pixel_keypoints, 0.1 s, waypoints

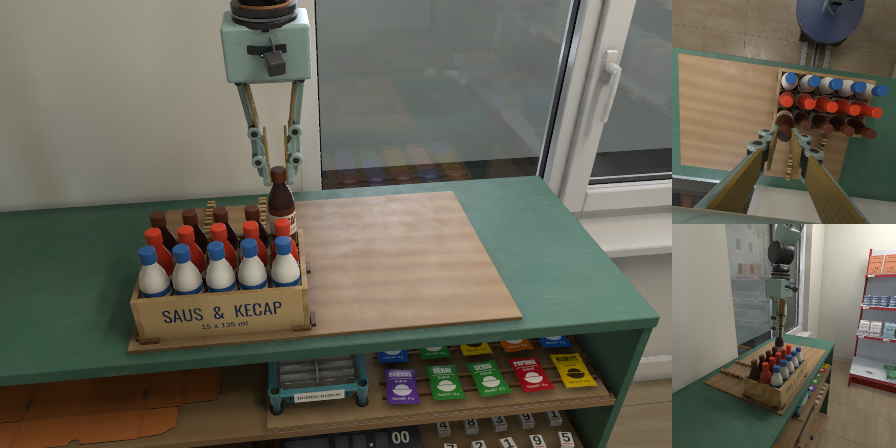R -94 -91 905, 1 80 60, -100 7 -7, 23. Base. Camera 647, -2 -84 -55

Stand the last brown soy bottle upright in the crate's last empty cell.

R436321502452420503431423504 B500500500
